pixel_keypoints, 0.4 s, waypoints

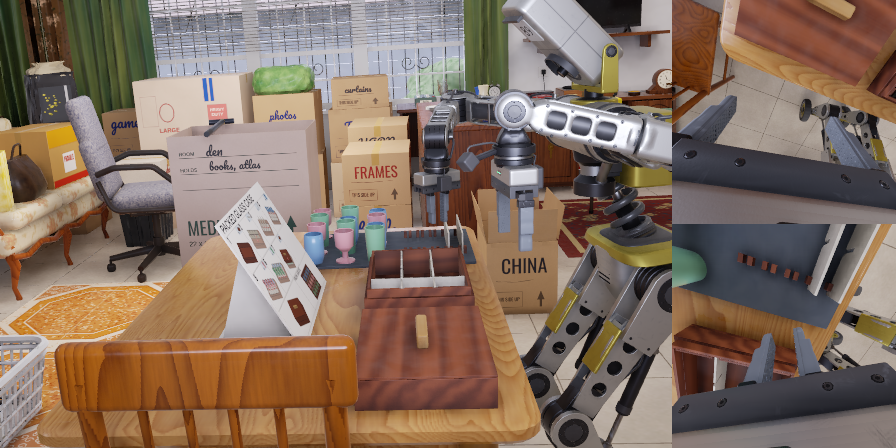R 262 -16 1904, 6 97 25, 91 -16 39, 24. L 299 17 1247, 6 97 24, -6 -24 97, 110. Base. Camera 1354, -6 -97 -25

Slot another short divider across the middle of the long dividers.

R606409567600473572615472561 L675409500665500500688529500 B500500500
